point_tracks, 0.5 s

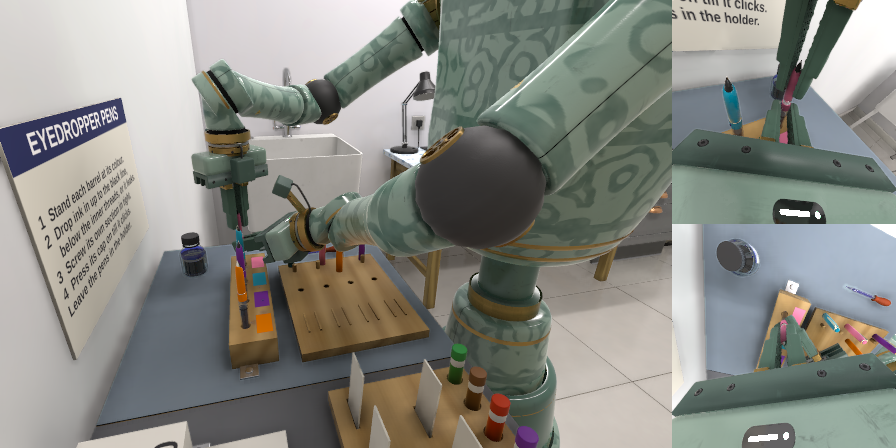R -170 -7 638, 0 92 39, 70 -28 66, 9. L -163 34 652, -87 18 45, 37 -37 85, 11. Base. Camera 367, 0 -92 -39
0: (228.6, 149.9, 0.591)
1: (229.0, 221.5, 0.629)
2: (243.7, 216.9, 0.648)
10: (299.1, 231.0, 0.597)
11: (247.7, 238.9, 0.665)
12: (237.6, 246.1, 0.639)
base: (0.000, 0.000, 0.000)

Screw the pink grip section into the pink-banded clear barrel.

0: (228.6, 150.6, 0.593)
1: (228.9, 224.3, 0.621)
2: (243.5, 215.2, 0.659)
10: (297.7, 232.1, 0.598)
11: (244.9, 241.3, 0.661)
12: (238.3, 246.0, 0.644)
